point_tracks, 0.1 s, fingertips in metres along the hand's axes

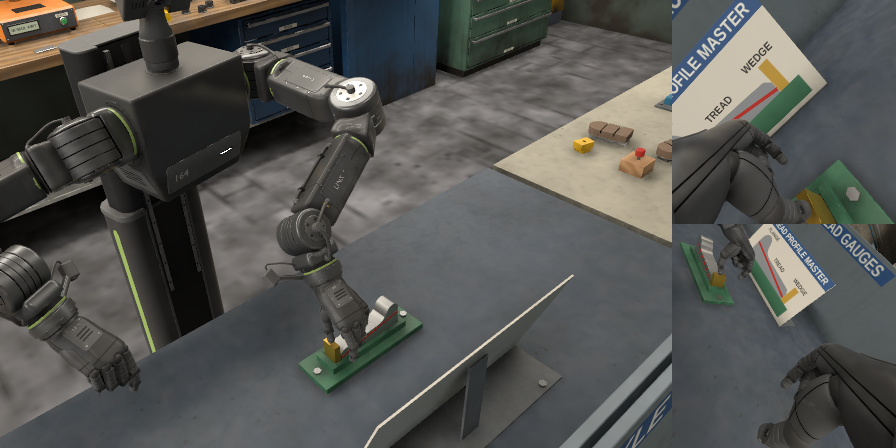R -311 223 851, 5 81 58, 94 16 -31, 27, tips 13 12 105, 12 67 106, 5 37 62, -8 34 55, -18 33 50. L 10 203 990, 6 82 58, -63 -42 65, 28, tips 13 -11 104, 13 -66 105, 5 -36 62, -8 -34 54, -18 -33 49. Base. Camera 806, -5 -82 -57
0: (91.3, 319.1, 0.781)
1: (102.3, 375.8, 0.859)
2: (129.5, 383.9, 0.844)
3 thumb: (0.013, 0.012, 0.105)
4 index: (0.012, 0.067, 0.106)
5 middle: (0.005, 0.037, 0.062)
6 ring: (-0.008, 0.034, 0.055)
7 little: (-0.018, 0.033, 0.050)
10: (337.0, 291.1, 0.921)
11: (332.0, 337.8, 1.006)
12: (350.4, 353.7, 0.975)
13 thumb: (0.013, -0.011, 0.104)
14 index: (0.013, -0.066, 0.105)
15 middle: (0.005, -0.036, 0.062)
16 ring: (-0.008, -0.034, 0.054)
17 little: (-0.018, -0.033, 0.049)
base: (0.000, 0.000, 0.000)

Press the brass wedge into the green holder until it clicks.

0: (91.3, 318.9, 0.781)
1: (102.1, 375.6, 0.858)
2: (129.6, 383.8, 0.844)
5 middle: (0.005, 0.036, 0.061)
10: (336.9, 295.7, 0.927)
11: (332.1, 341.9, 1.011)
12: (350.3, 357.6, 0.981)
13 thumb: (0.013, -0.012, 0.104)
14 index: (0.013, -0.067, 0.105)
16 ring: (-0.008, -0.034, 0.055)
17 little: (-0.017, -0.033, 0.050)
